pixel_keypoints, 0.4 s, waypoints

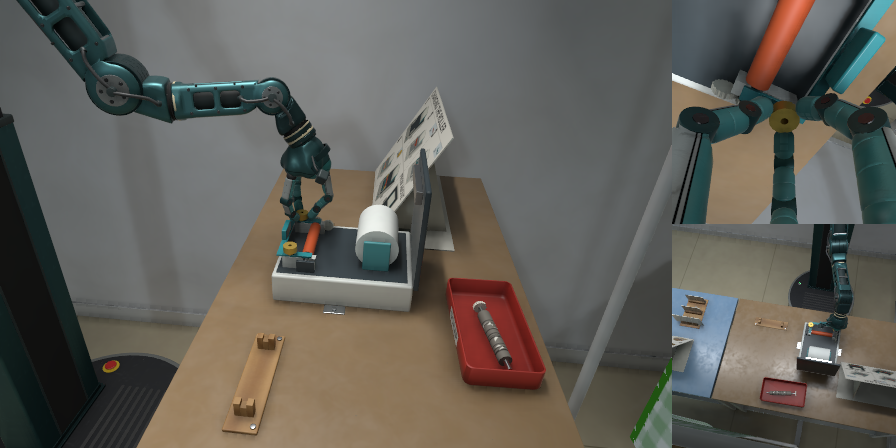R -70 -27 974, -10 86 51, -99 -15 7, 23, tips 0 -19 153, 17 10 152, -18 10 152. Base. Camera 1353, 2 -87 -50

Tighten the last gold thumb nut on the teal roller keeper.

R469400500471481501460478500t500515492i482489490m519490489 B500500500
